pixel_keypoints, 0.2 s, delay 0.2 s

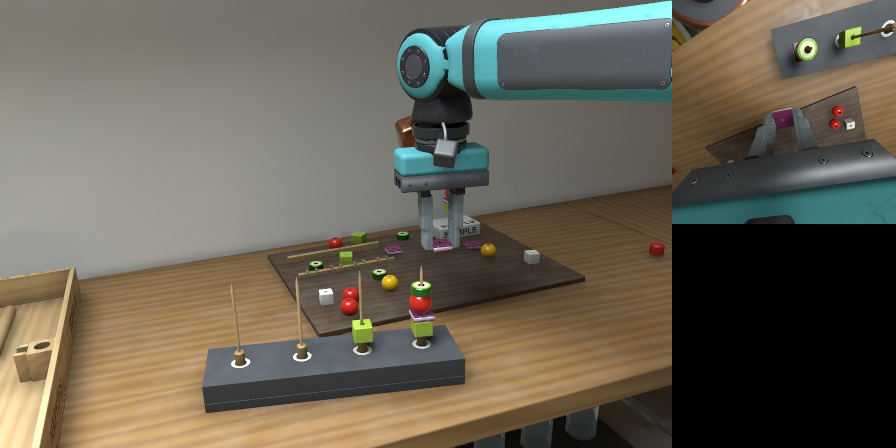R 138 19 773, 6 94 33, -99 9 -10, 25. Base. Camera 419, -5 -95 -32

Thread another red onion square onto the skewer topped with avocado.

R541380405559526408526529408 B500500500
